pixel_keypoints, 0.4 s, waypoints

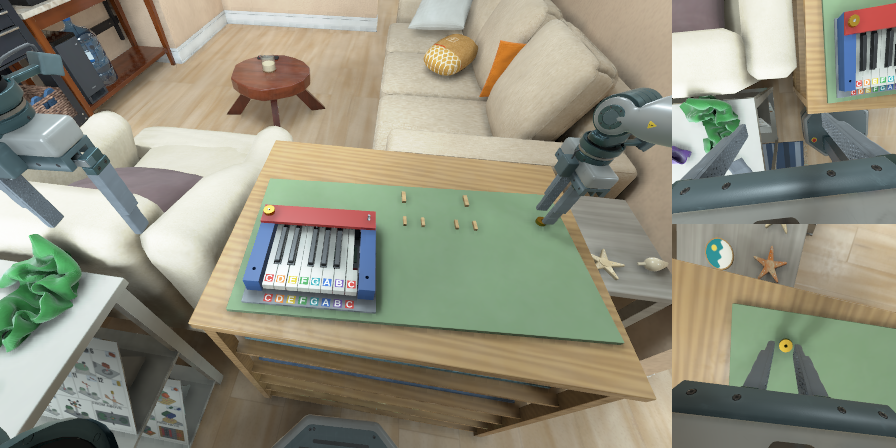R 501 -27 722, 0 64 77, -8 77 -63, 32. L -366 -6 461, 0 64 77, 100 7 -6, 128. Base. Camera 587, 0 -64 -77

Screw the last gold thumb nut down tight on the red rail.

R735437520 L200397499306498500214488500 B500500500
